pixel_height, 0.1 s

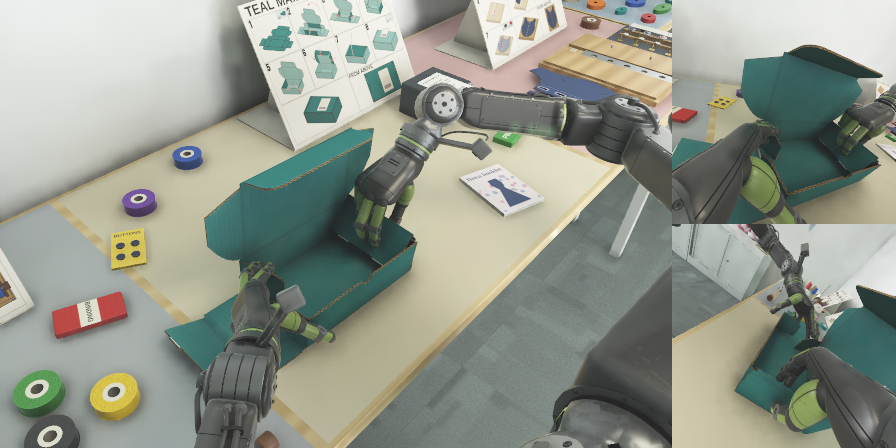R 84 619 708, -11 99 -11, -71 -16 -69, 27, tips 14 26 124, 23 68 125, 6 68 125, -10 41 63, -22 40 57. L -41 609 548, 57 57 59, 66 11 -74, 96, tips 10 19 119, 23 -119 118, 12 -135 116, -9 -117 119, -21 -39 59. Base. Camera 669, 1 65 76, 100 -2 0

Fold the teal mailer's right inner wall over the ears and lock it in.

R381233048500500500499t501500500i500499500m500500500r500500500l501500500 L299305055498503499500t500501500i500499500m491507505r500500500l500500500 B500500500
